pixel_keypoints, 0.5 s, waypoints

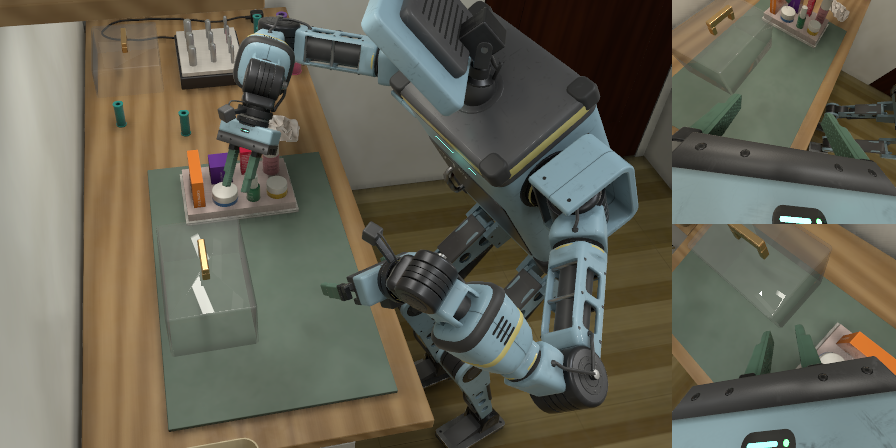R -195 -80 1506, -27 95 16, -91 -30 27, 31. L 37 86 1277, -44 2 90, 84 -34 42, 110. Base. Camera 1155, 4 -72 -70

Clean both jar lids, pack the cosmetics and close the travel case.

R360404400383502403350507387 L557580500 B500500500
